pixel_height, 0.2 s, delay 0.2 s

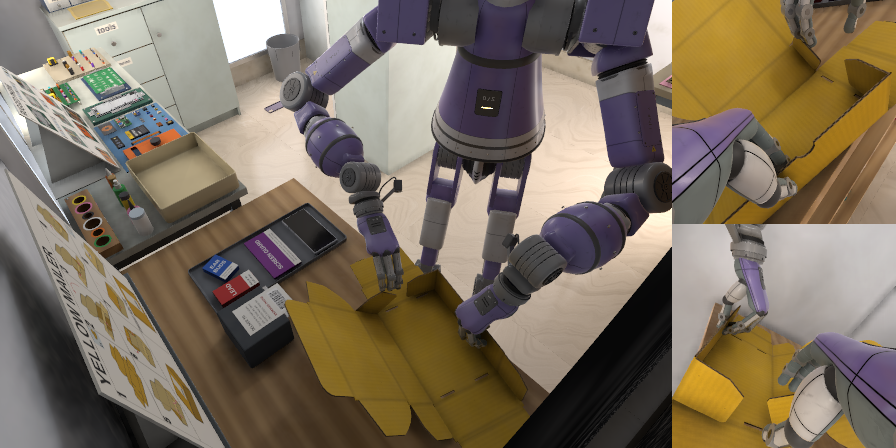R 55 796 616, 8 94 -34, 21 -34 -91, 48, tips 15 15 124, 21 78 126, 4 78 125, -12 79 122. L 218 835 499, 16 99 5, 95 -17 25, 0, tips 15 -38 124, 21 -51 125, 5 -50 125, -12 -46 122. Base. Camera 883, -6 71 70, 100 8 0

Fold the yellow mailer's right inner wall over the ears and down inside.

R389247117486522478499t500500500i500499500m500500500r500500499 L475330045500500500500t501471486i498520490m500503499r501502499 B500500500
